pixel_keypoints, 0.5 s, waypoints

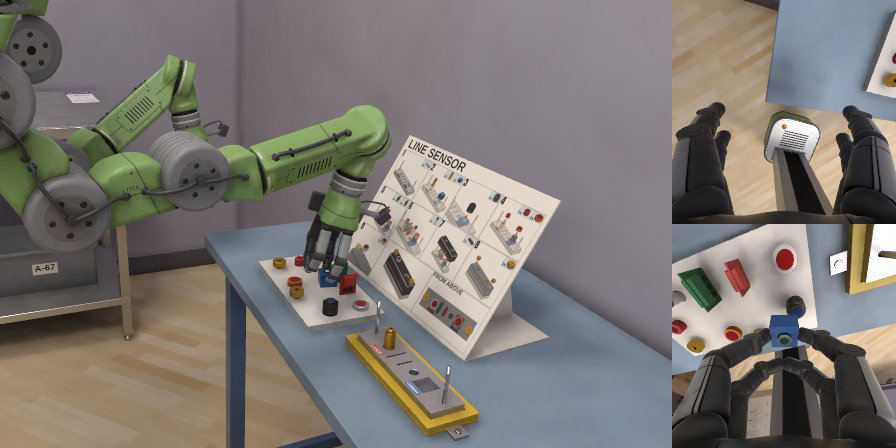R -30 79 1145, -31 90 31, 17 37 -91, 24, tips 19 -19 146, 18 21 146, -18 5 142, -18 -7 142. L -291 -67 1426, 15 93 34, 57 19 -80, 126, tips 18 74 147, 18 -74 147, -18 -74 147, -18 74 147. Base. Camera 598, 6 -92 -38

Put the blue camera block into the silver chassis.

R516521389498610402492621413t500515494i500478492m500494497r500506497 L355374499382461499354445499 B500500500
